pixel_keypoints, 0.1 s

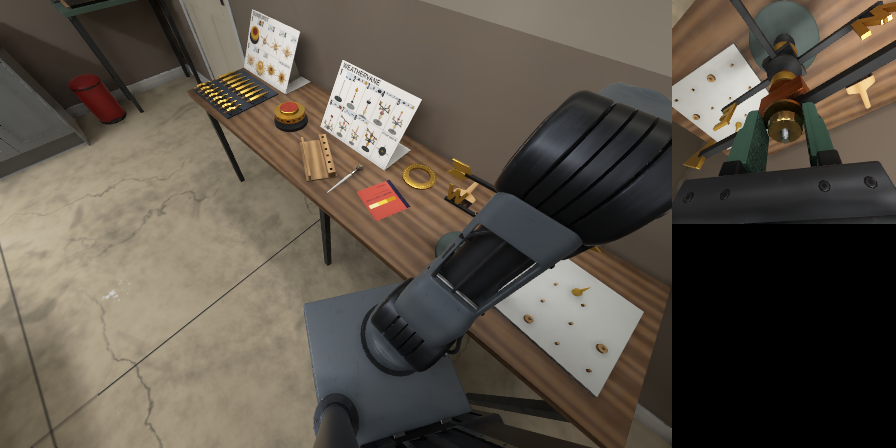R 444 -65 571, 0 54 84, -35 -79 50, 36. Base. Camera 786, 0 -54 -84

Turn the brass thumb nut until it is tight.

R729398500700467507676448493 B500500500
